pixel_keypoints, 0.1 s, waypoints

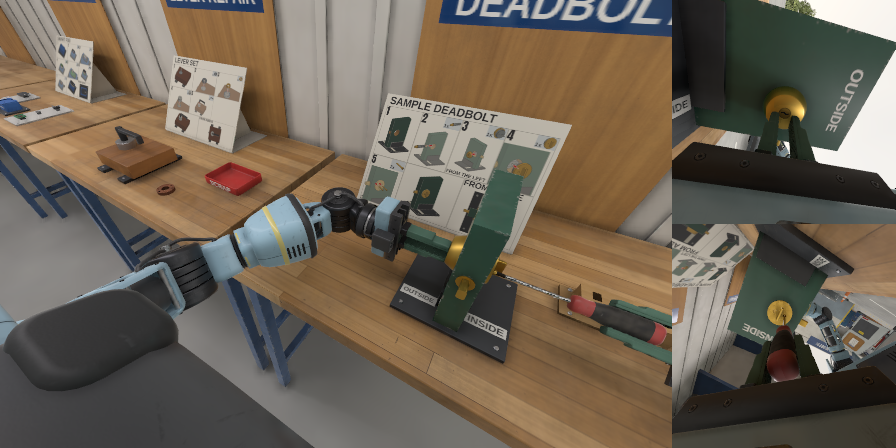R 390 132 385, -85 -35 41, -40 91 -6, 29. L 183 44 485, 85 35 -40, 0 -76 -65, 15. Base. Camera 491, 0 -76 -65

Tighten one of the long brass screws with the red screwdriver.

R882712501779630510775649501 L544502493611527489605551497 B501500500
